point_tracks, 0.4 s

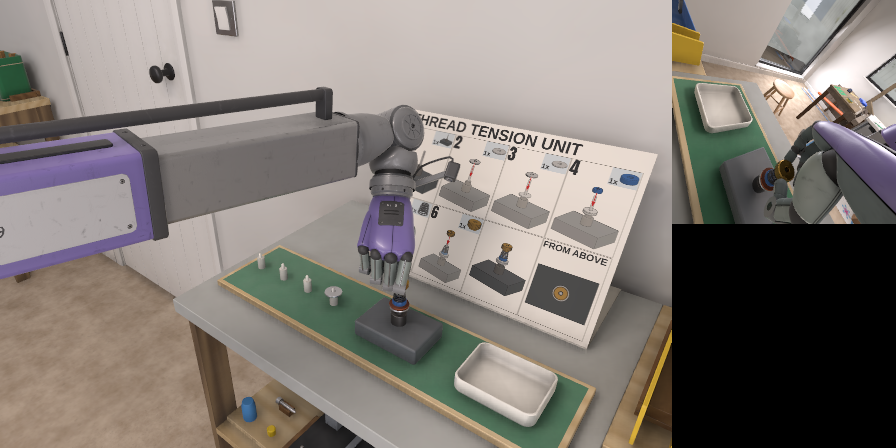R 90 95 724, 3 88 48, -15 48 -87, 8, tips 17 28 104, 18 66 105, 6 36 86, -9 31 77, -18 32 70. Base. Camera 531, -3 -88 -48
0: (399.7, 215.6, 0.667)
1: (397.2, 283.0, 0.736)
2: (396.4, 294.4, 0.712)
3: (0.017, 0.028, 0.104)
4: (0.018, 0.066, 0.105)
5: (0.006, 0.036, 0.086)
6: (-0.009, 0.031, 0.077)
7: (-0.018, 0.032, 0.070)
base: (0.000, 0.000, 0.000)

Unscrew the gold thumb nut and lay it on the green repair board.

0: (400.5, 216.2, 0.666)
1: (394.4, 285.5, 0.731)
2: (400.5, 293.1, 0.715)
3: (0.017, 0.034, 0.102)
4: (0.019, 0.058, 0.101)
5: (0.006, 0.032, 0.079)
6: (-0.009, 0.030, 0.071)
7: (-0.016, 0.030, 0.063)
